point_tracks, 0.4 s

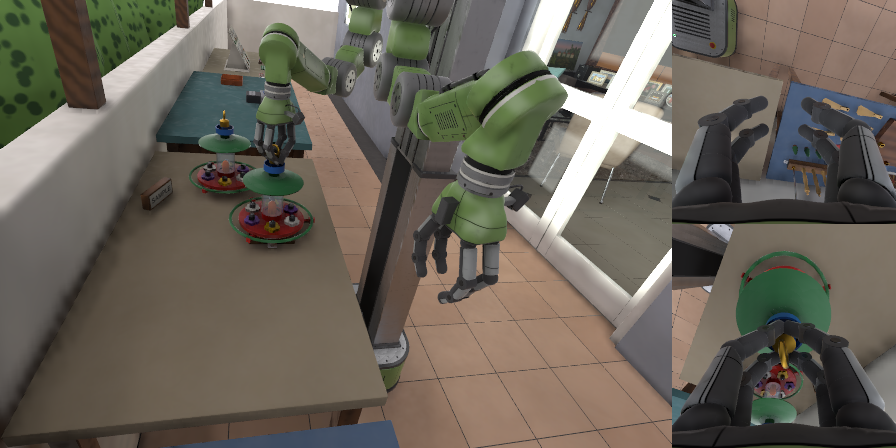R -155 -170 925, -13 83 55, -68 33 -66, 0, tips 19 -5 147, 18 6 146, -18 6 146, -18 -5 145. L 154 78 521, -14 83 54, 38 55 -74, 36, tips 18 26 147, 18 -26 147, -18 -26 147, -18 26 147. Base. Camera 611, 13 -83 -54
0: (275.8, 108.0, 0.859)
1: (276.7, 154.7, 0.931)
2: (270.5, 156.3, 0.918)
3: (0.019, -0.005, 0.147)
4: (0.018, 0.006, 0.146)
5: (-0.018, 0.006, 0.146)
6: (-0.018, -0.005, 0.145)
10: (471.4, 205.9, 0.456)
11: (455.4, 291.6, 0.500)
12: (431.5, 265.6, 0.542)
13: (0.018, 0.026, 0.147)
14: (0.018, -0.026, 0.147)
15: (-0.018, -0.026, 0.147)
16: (-0.018, 0.026, 0.147)
base: (0.000, 0.000, 0.000)

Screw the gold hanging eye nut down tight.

0: (275.9, 107.8, 0.859)
1: (277.8, 155.2, 0.928)
2: (269.9, 155.4, 0.921)
3: (0.019, 0.010, 0.139)
4: (0.018, -0.013, 0.136)
5: (-0.018, -0.014, 0.136)
6: (-0.018, 0.011, 0.137)
10: (471.6, 206.1, 0.456)
11: (455.4, 291.8, 0.500)
12: (431.6, 265.7, 0.542)
